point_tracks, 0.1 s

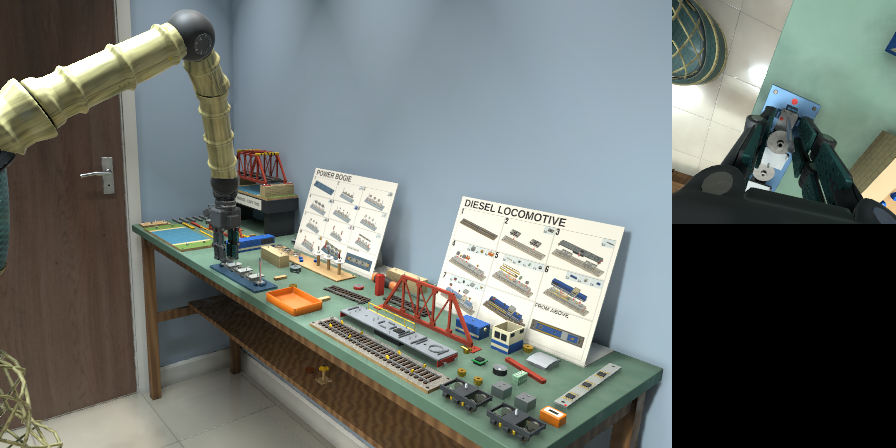R -344 93 1685, -3 97 22, 71 -14 69, 32. Base. Camera 529, 3 -97 -22
0: (224.8, 215.3, 1.658)
1: (218.2, 254.2, 1.667)
2: (232.4, 251.3, 1.703)
base: (0.000, 0.000, 0.000)

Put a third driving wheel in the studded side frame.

0: (224.9, 217.2, 1.659)
1: (219.5, 255.9, 1.671)
2: (231.5, 253.3, 1.702)
